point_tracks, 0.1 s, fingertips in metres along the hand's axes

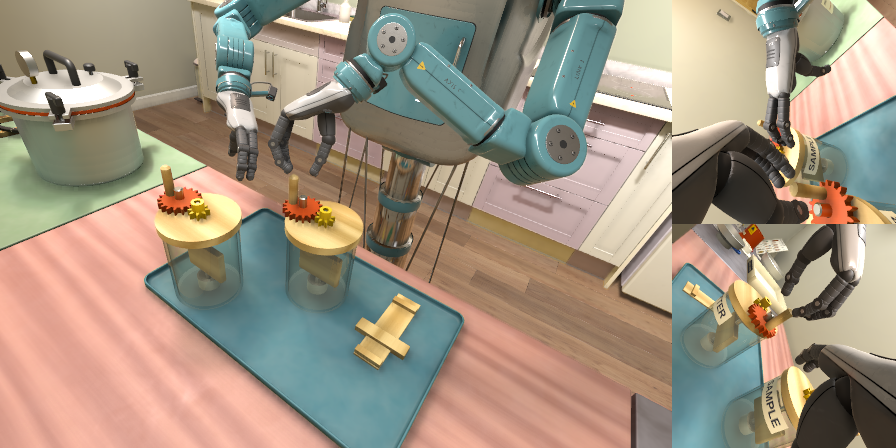R -187 -104 674, -23 91 33, 40 40 -83, 96, tips 15 -35 107, 22 129 108, 4 130 109. L -56 -95 580, -16 93 32, 99 15 3, 27, tips 15 -26 125, 21 -68 126, 4 -68 125. Base. Camera 532, 11 -79 -60
0: (245.8, 103.4, 0.634)
1: (231.8, 160.5, 0.722)
2: (241.9, 177.3, 0.626)
3 thumb: (0.015, -0.035, 0.107)
4 index: (0.022, 0.129, 0.108)
5 middle: (0.004, 0.130, 0.109)
10: (310.5, 87.3, 0.542)
11: (314.9, 167.2, 0.581)
12: (286.4, 162.6, 0.580)
13 thumb: (0.015, -0.026, 0.125)
14 index: (0.021, -0.068, 0.126)
15 middle: (0.004, -0.068, 0.125)
base: (0.000, 0.000, 0.000)

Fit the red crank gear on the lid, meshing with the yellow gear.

0: (246.2, 103.5, 0.634)
1: (232.0, 160.5, 0.722)
2: (242.3, 177.4, 0.626)
3 thumb: (0.016, -0.036, 0.107)
10: (335.6, 73.2, 0.535)
11: (333.7, 154.5, 0.580)
12: (304.7, 147.8, 0.577)
13 thumb: (0.015, -0.025, 0.125)
14 index: (0.021, -0.069, 0.126)
15 middle: (0.004, -0.069, 0.125)
